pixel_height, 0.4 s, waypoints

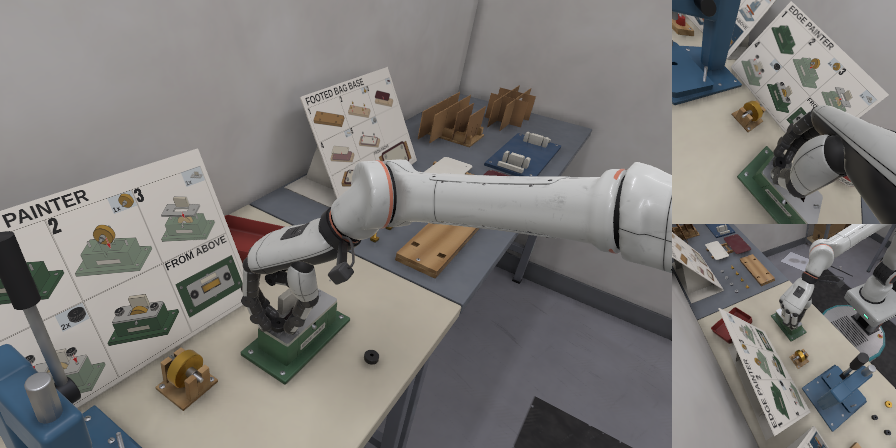R -46 557 571, 0 100 0, -94 0 33, 16, tips 22 46 176, 34 84 178, 8 83 177, -14 57 87, -29 56 78. Camera 643, 4 54 84, 100 -8 0

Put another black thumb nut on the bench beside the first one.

R278318086500475500485t500511497i499494498m500495498r500501494l500502495
